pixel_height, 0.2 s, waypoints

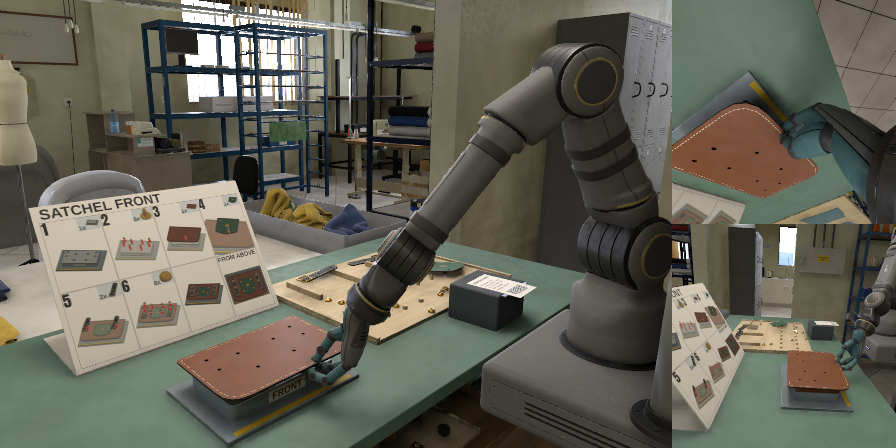R -38 376 716, -80 36 48, 12 88 -47, 0, tips 14 52 96, 21 57 107, 4 65 104. Base. Camera 450, 0 24 97, 100 1 0

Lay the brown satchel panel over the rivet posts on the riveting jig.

R312352071499498502500t505519483i497480494m500494498 B500500500
